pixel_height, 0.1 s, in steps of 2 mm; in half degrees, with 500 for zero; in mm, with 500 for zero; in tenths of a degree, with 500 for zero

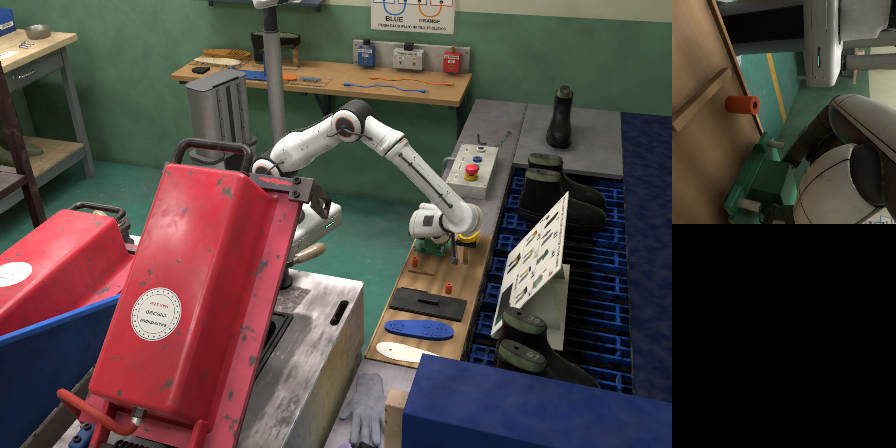R 271 1169 1814, 29 69 66, -92 2 38, 19, tips 22 37 177, 23 92 178, 10 62 91, -14 59 81, -31 59 74. Base. Camera 1947, -2 52 85, 100 3 0

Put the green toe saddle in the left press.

R431231403499496498485t502526492i503475492m500501498r500501498l500500499 B500500500
